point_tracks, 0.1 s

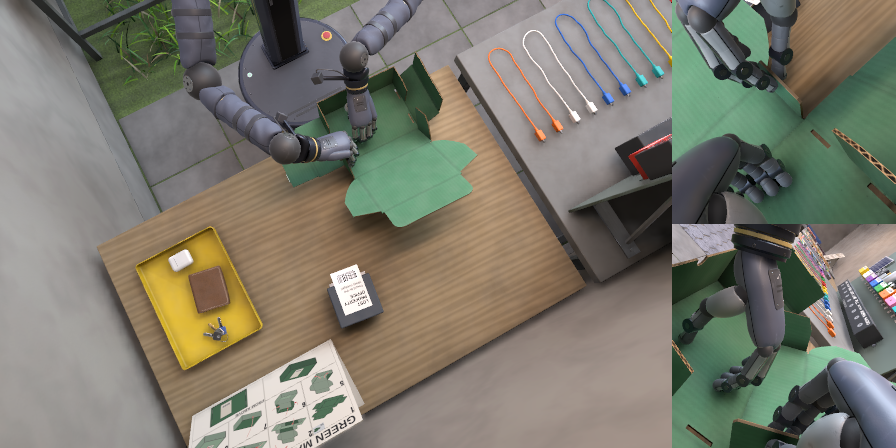R 21 -189 1133, 29 25 92, 87 -48 -14, 0, tips 15 38 124, 21 51 124, 4 52 124, -12 53 121, -28 51 109. L 51 -283 1214, -4 17 98, -26 -95 16, 53, tips 14 -12 125, 21 -80 125, 4 -80 125, -13 -81 121, -27 -83 109. Base. Camera 1174, 0 -15 -99
0: (329.8, 134.4, 1.022)
1: (339.7, 155.9, 1.134)
2: (346.0, 152.2, 1.132)
3: (0.015, 0.038, 0.124)
4: (0.021, 0.051, 0.124)
5: (0.004, 0.052, 0.124)
6: (-0.012, 0.053, 0.121)
7: (-0.028, 0.051, 0.109)
10: (356.0, 108.4, 1.096)
11: (349.1, 115.3, 1.220)
12: (355.8, 138.1, 1.208)
13: (0.014, -0.012, 0.125)
14: (0.021, -0.080, 0.125)
15: (0.004, -0.080, 0.125)
16: (-0.013, -0.081, 0.121)
17: (-0.027, -0.083, 0.109)
base: (0.000, 0.000, 0.000)

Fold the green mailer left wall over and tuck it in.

0: (326.3, 127.9, 1.028)
1: (336.4, 150.4, 1.140)
2: (342.7, 146.8, 1.137)
3: (0.017, 0.054, 0.117)
4: (0.020, 0.043, 0.121)
5: (0.004, 0.048, 0.122)
6: (-0.012, 0.050, 0.120)
10: (357.3, 109.8, 1.116)
11: (349.2, 117.8, 1.239)
12: (355.6, 138.9, 1.228)
13: (0.017, -0.016, 0.126)
15: (0.004, -0.080, 0.126)
16: (-0.013, -0.080, 0.121)
